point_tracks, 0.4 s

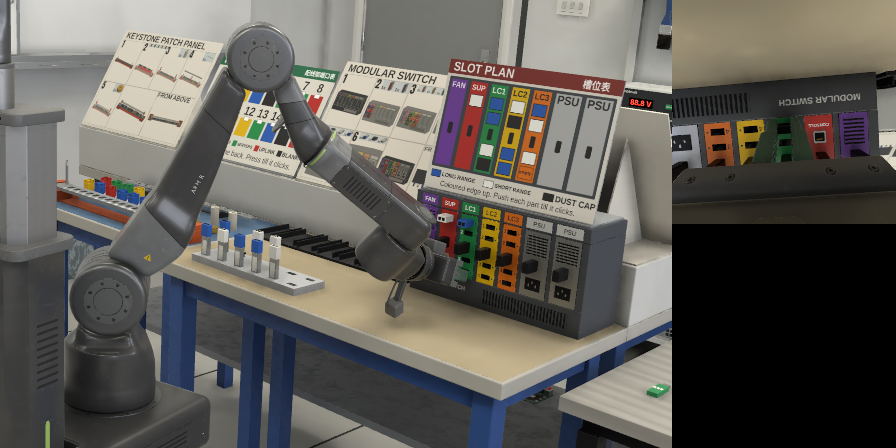R 216 89 1837, 61 19 77, -74 -21 64, 15. Base. Camera 574, 7 -97 -24
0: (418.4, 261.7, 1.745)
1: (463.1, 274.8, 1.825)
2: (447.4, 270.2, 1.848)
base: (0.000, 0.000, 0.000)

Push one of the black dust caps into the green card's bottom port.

0: (422.0, 260.4, 1.752)
1: (463.1, 272.5, 1.837)
2: (453.8, 269.8, 1.851)
